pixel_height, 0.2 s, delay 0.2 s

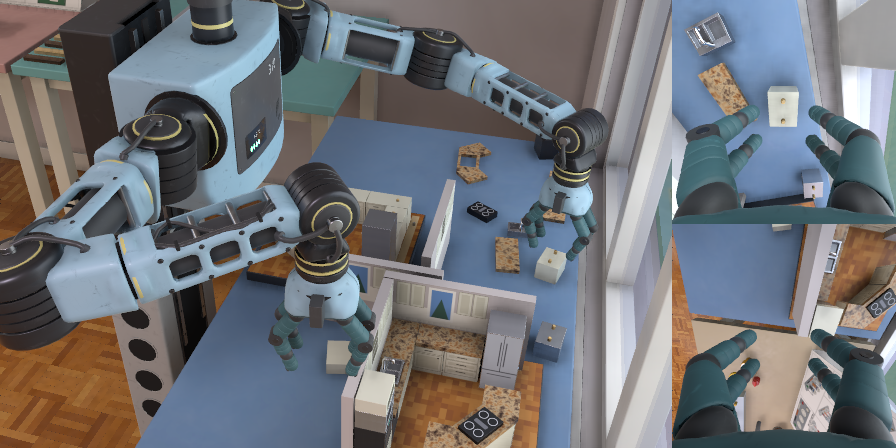R -18 667 653, 0 100 0, 99 0 -12, 56, tips 19 -36 131, 19 36 131, -19 36 131, -19 -36 131. L 388 817 1070, -1 100 0, 84 1 -54, 50, tips 19 33 131, 19 -33 131, -19 -33 131, -19 33 130. Base. Camera 894, 0 59 81, 100 0 0

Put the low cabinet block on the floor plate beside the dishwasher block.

R323352227500500500501t500500500i500500500m500500500r500499500 L555243072500500499501t500501500i500499500r500500500
